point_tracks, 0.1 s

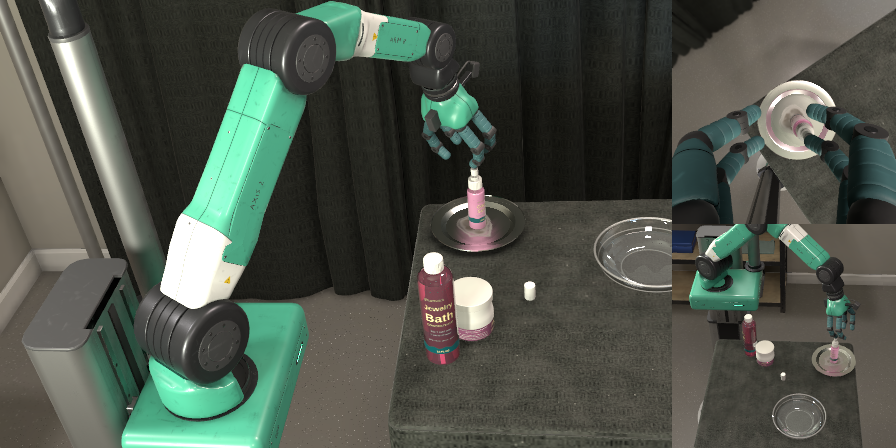R 226 -130 1583, 35 60 72, 74 30 -61, 44, tips 18 -30 146, 18 30 146, -18 29 147, -18 -30 147. Camera 1001, -15 -80 -58
0: (445.9, 101.0, 1.497)
1: (448.9, 144.2, 1.602)
2: (478.8, 153.3, 1.564)
3: (0.018, -0.030, 0.146)
4: (0.018, 0.030, 0.146)
5: (-0.018, 0.029, 0.147)
6: (-0.018, -0.030, 0.147)

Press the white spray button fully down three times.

0: (445.4, 94.3, 1.491)
1: (447.8, 137.8, 1.597)
2: (477.9, 147.1, 1.559)
5: (-0.018, 0.035, 0.149)
6: (-0.018, -0.029, 0.147)
